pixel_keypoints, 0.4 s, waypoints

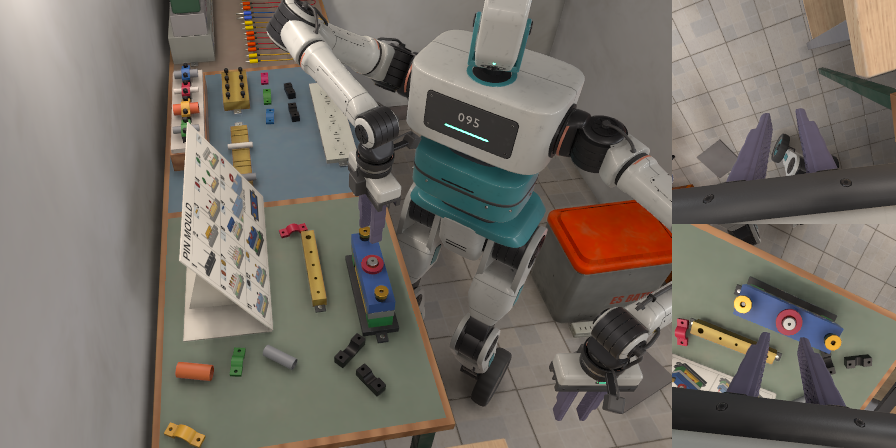R 71 10 1224, 0 68 73, 41 66 -62, 36. L 424 340 1085, 0 69 73, -100 0 1, 31. Base. Camera 1110, 0 -69 -73

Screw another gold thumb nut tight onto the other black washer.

done
